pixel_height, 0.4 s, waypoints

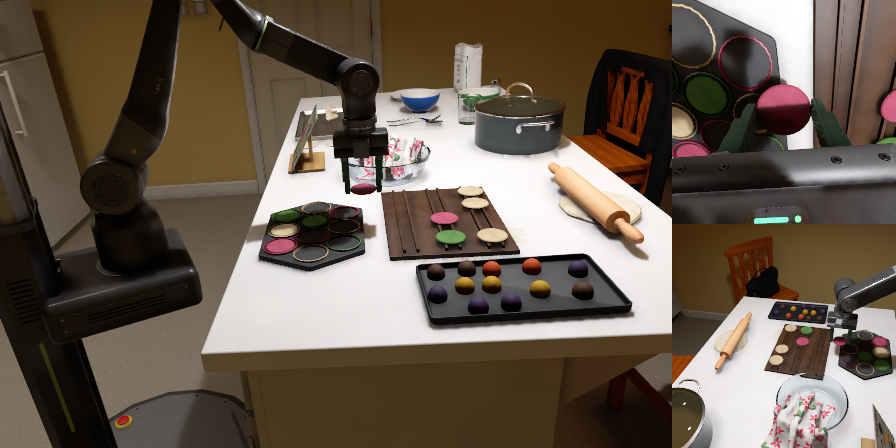R 28 415 1069, 0 100 0, 100 0 -3, 55. Base. Camera 503, -3 42 91, 100 7 0

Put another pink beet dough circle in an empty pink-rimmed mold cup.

R323205074499500500499 B500500500
